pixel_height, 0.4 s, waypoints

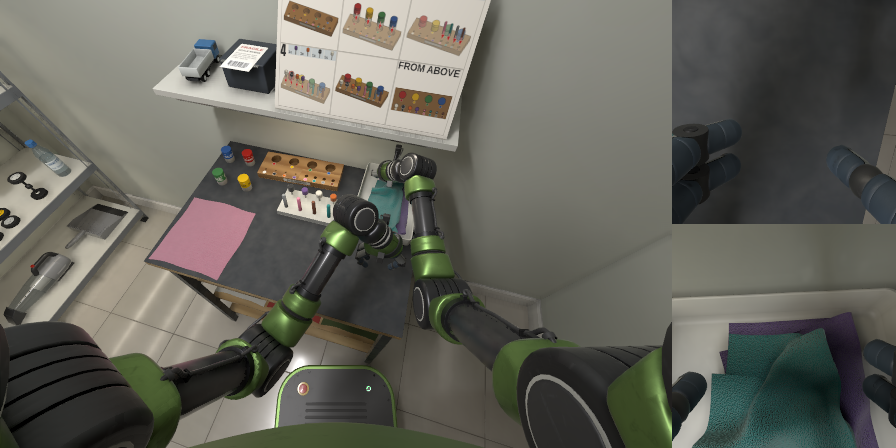R 197 728 654, 24 81 53, 96 -10 -28, 95, tips 0 -57 146, 12 56 147, -12 56 147. L 115 698 320, 4 100 5, 96 -2 -28, 51, tips 0 35 145, 12 -34 147, -12 -34 147. Base. Head 0 57. Camera 787, 0 84 54, 100 0 0

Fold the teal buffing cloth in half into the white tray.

R391180030497499484501t500499499i500500500m500500500 L364302067495500505501t500500500i500500500m500500500 B500500500
